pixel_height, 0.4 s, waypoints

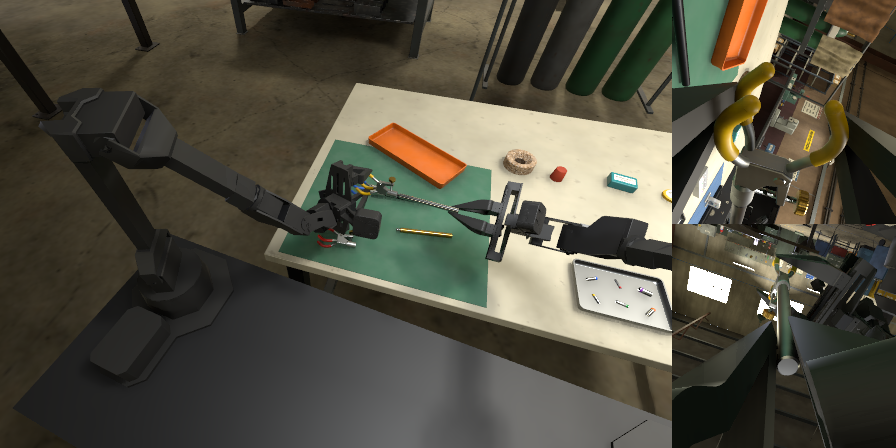R 236 502 441, -90 11 42, -30 55 -78, 8. L 69 505 525, 66 19 73, 3 -97 23, 46. Camera 639, 0 78 63, 100 0 0

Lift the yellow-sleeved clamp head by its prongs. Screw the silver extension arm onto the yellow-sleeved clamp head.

R454210136476503511492 L367181134500500500490
